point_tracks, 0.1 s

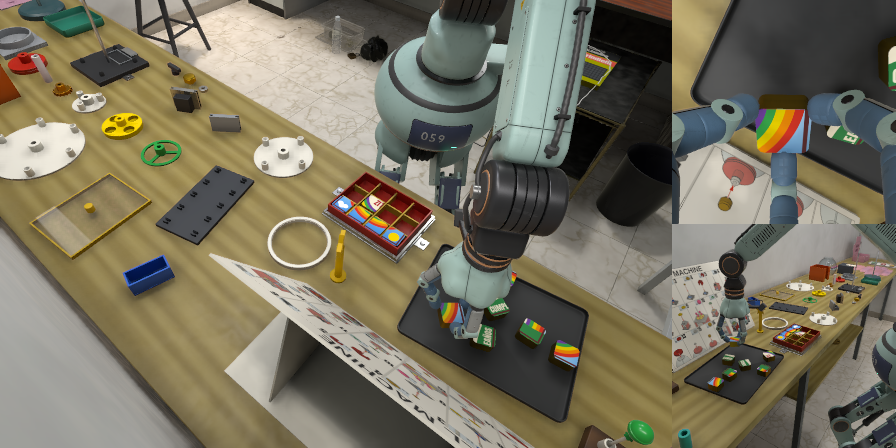R 180 132 606, -4 63 77, 88 39 -28, 35, tips 0 -26 146, 22 12 146, -22 13 146. Base. Camera 609, 4 -63 -78
0: (476.7, 265.8, 0.513)
1: (435.1, 300.7, 0.613)
2: (469.5, 316.9, 0.598)
3: (0.000, -0.026, 0.146)
4: (0.022, 0.012, 0.146)
5: (-0.022, 0.013, 0.146)
base: (0.000, 0.000, 0.000)

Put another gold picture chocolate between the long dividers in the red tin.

0: (469.4, 232.1, 0.520)
1: (434.4, 273.0, 0.619)
2: (458.0, 286.3, 0.606)
3: (0.000, -0.020, 0.144)
4: (0.015, 0.008, 0.143)
5: (-0.015, 0.009, 0.144)
